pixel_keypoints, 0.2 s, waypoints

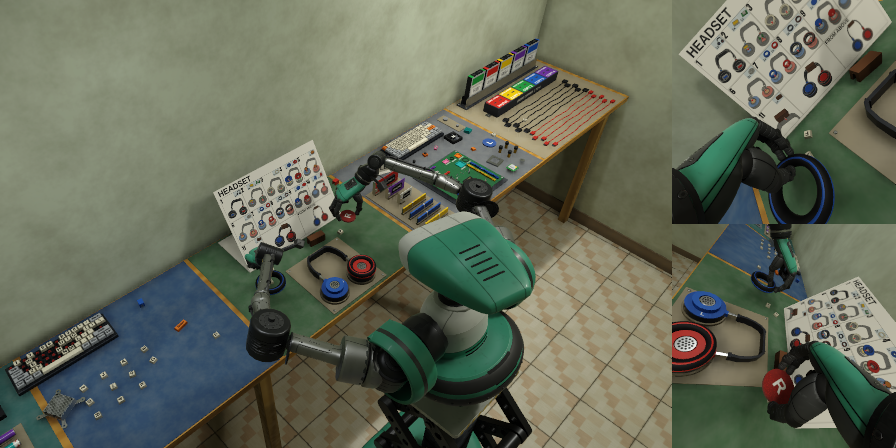R 40 -34 1903, 1 72 69, -95 22 -21, 50, tips 15 14 124, 24 78 125, 6 79 125, -10 41 62, -21 40 56. L -223 153 1778, 0 71 70, 47 62 -63, 12, tips 15 -32 124, 24 -59 125, 7 -59 125, -10 -42 59, -22 -41 53. Base. Camera 1426, 0 -72 -70

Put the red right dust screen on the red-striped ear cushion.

R511444500518482499503486501t500503500i500498500m500499500r500500500l500500500 L446531500450573502447567498t501494498i499502499m500502499r500500500l501501500 B500500500
